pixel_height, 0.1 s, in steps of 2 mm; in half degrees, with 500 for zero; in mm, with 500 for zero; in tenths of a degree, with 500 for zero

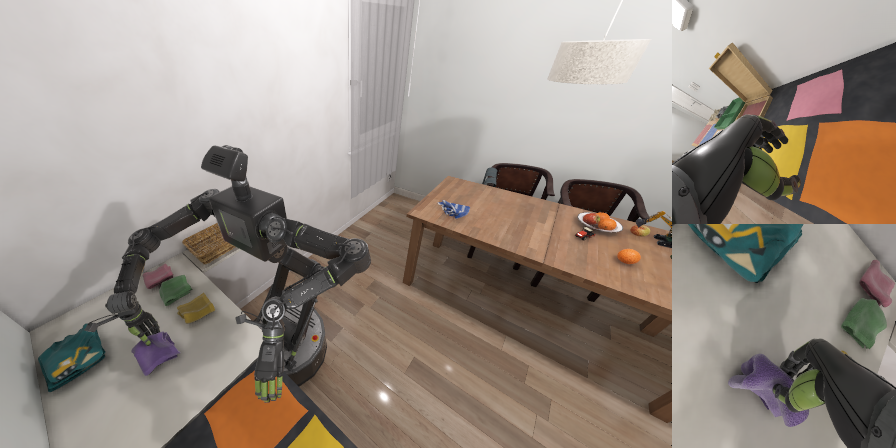R -766 919 535, 38 86 -33, -65 50 56, 9, tips 16 36 124, 21 60 125, 4 61 125, -13 56 122, -28 58 109. L -229 812 335, -2 99 -14, 6 14 99, 51, tips 15 -14 124, 21 -80 125, 4 -80 125, -13 -80 122, -28 -82 110. Base. Camera 1774, -2 58 81, 100 4 0

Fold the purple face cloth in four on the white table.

R147340420497500496491t501518493i500490496m500495498r500500500l500500500 L268383481500500500501t500500500i500500500m500500500r500500500l500501500 B500500500
